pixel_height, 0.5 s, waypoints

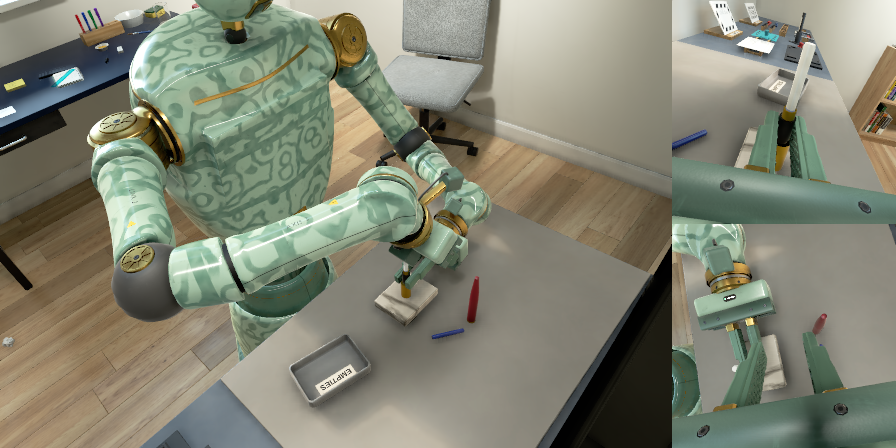R 101 555 511, 40 84 37, 69 -1 -72, 36. L 53 667 553, -67 16 -72, -73 -1 68, 13. Base. Camera 741, -8 68 73, 99 11 0

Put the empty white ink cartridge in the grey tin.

R385263154545502456500 L405278074500500500495 B500500500
